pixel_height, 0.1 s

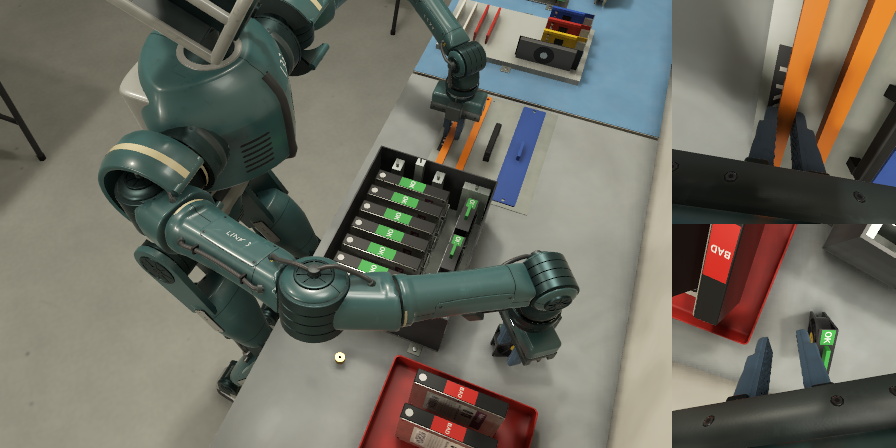R 266 877 390, 0 100 0, -25 0 97, 26. L 261 1001 979, 1 100 0, 91 -1 -41, 15. Base. Camera 1017, -1 81 58, 100 1 0

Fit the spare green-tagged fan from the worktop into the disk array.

R526324142500522500500 L451131015500500500485 B500500500
